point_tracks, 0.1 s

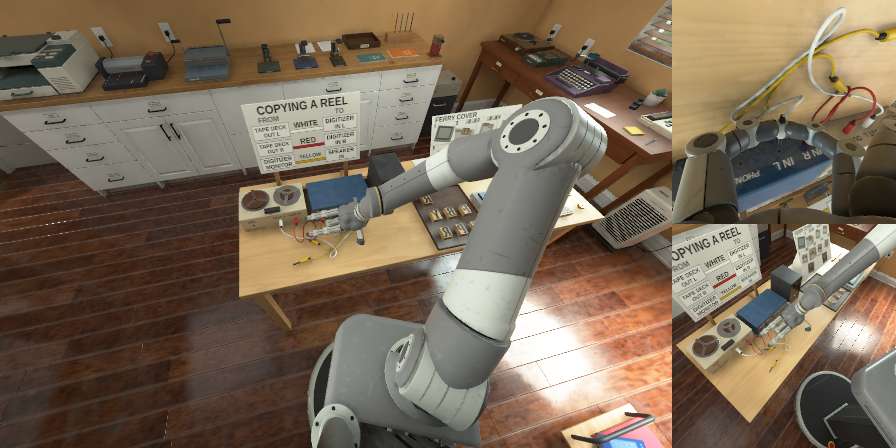R 8 12 929, -43 28 86, -89 0 -45, 6, tips 0 -18 158, 30 126 156, 0 11 160, -30 126 155. Camera 811, 0 -57 -82
0: (352.2, 216.7, 0.826)
1: (340.1, 226.0, 0.935)
2: (334.2, 226.1, 0.923)
3: (0.000, -0.018, 0.158)
4: (0.030, 0.126, 0.156)
5: (0.000, 0.011, 0.160)
6: (-0.030, 0.126, 0.155)

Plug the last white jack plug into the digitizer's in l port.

0: (351.7, 216.0, 0.828)
1: (339.0, 225.6, 0.935)
2: (334.5, 225.6, 0.926)
3: (0.000, -0.001, 0.147)
5: (0.000, -0.016, 0.141)
6: (-0.030, 0.127, 0.155)
